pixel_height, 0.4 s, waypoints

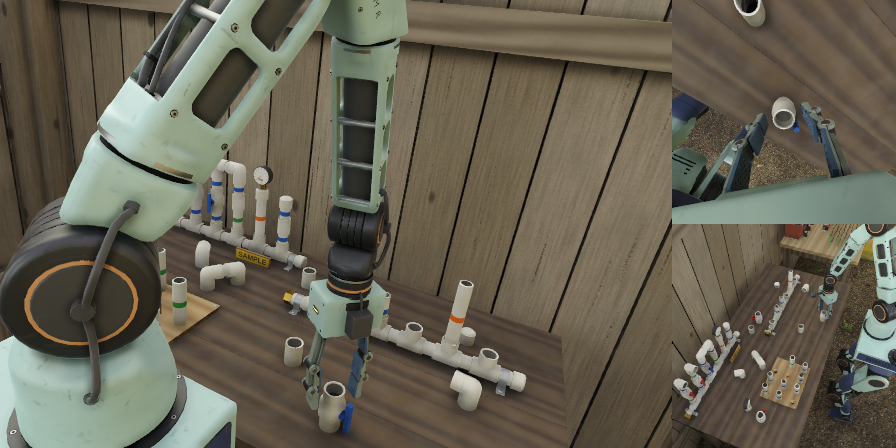R 58 488 528, 1 100 -1, 90 -1 43, 60. Base. Camera 564, 5 37 93, 99 -12 0

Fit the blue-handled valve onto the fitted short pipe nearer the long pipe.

R331403044499501499469 B500500500
